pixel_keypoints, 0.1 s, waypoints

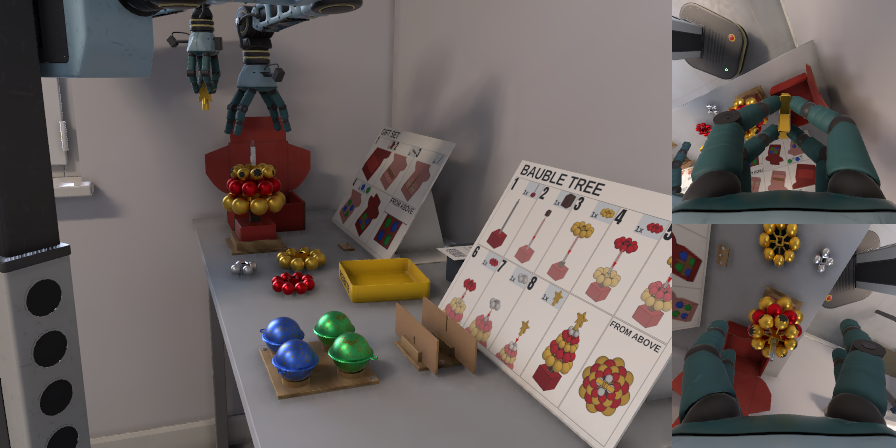R -173 -216 1301, 0 97 24, -74 16 -66, 112, tips 19 -66 131, 19 67 131, -19 66 131, -19 -67 131. L -332 -345 1483, -1 97 25, 13 -24 96, 5, tips 19 12 130, 19 -9 130, -19 -11 130, -19 10 130. Base. Camera 1168, 0 -97 -25

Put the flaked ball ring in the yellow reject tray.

R414278538439355537392361540t500501500m500500500r500500500 L366222499370296497367296502t500475486i500538470m500540469r500462471 B500499501
